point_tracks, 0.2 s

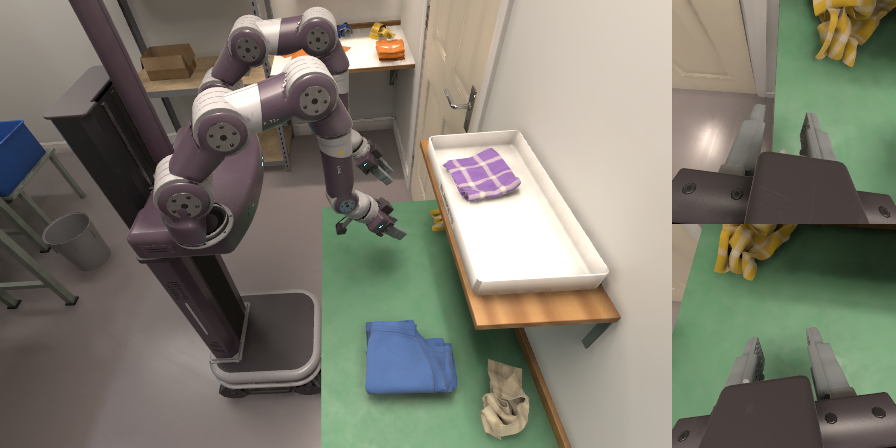R 162 10 997, 66 33 67, 34 67 -66, 44. L 165 -154 1178, 70 53 49, -8 73 -67, 37. Base. Camera 1653, -7 -68 -73
0: (368.1, 211.1, 0.916)
1: (389.8, 218.7, 1.018)
2: (400.3, 234.9, 0.976)
10: (361.6, 151.3, 1.120)
11: (386.7, 180.5, 1.159)
12: (386.5, 168.9, 1.198)
base: (0.000, 0.000, 0.000)

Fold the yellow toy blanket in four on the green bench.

0: (375.7, 213.3, 0.930)
1: (396.1, 220.5, 1.032)
2: (406.9, 236.5, 0.990)
10: (374.7, 156.9, 1.125)
11: (398.0, 187.3, 1.161)
12: (399.0, 175.8, 1.198)
